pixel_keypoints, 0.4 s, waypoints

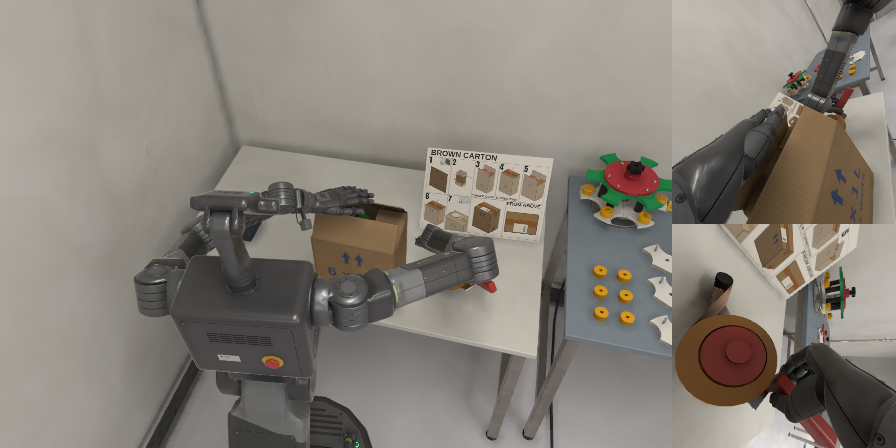R 434 168 1680, 39 89 24, 80 -45 40, 16, tips 19 30 124, 21 62 125, 4 58 125, -12 54 120, -28 58 109. L 22 -7 1541, 35 54 76, -85 53 1, 30, tips 56 -104 74, 27 -143 97, 4 -154 102, -18 -145 97, -40 -123 85. Base. Camera 2228, -7 -68 -73

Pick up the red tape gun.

R620529493640576490643571488t495530487i499481493m501493497r500498499l500500500 L492459500500501500513489500t499500500i500500500m500500500r500500500l501500500 B500500500
